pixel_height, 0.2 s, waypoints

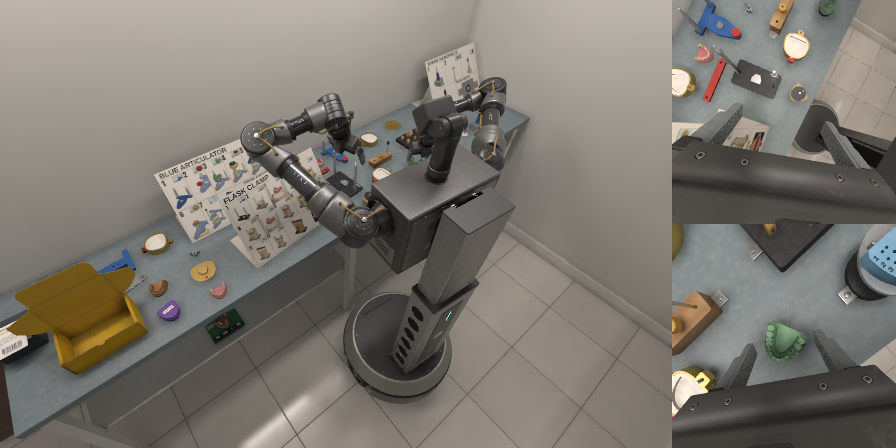R 390 1048 1318, -6 93 37, 99 0 17, 80. L 51 817 1044, 25 91 32, 79 0 -61, 110. Base. Camera 1102, 0 76 65, 100 0 0

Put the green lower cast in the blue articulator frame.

R416160037500500500500 L349154285 B500500500
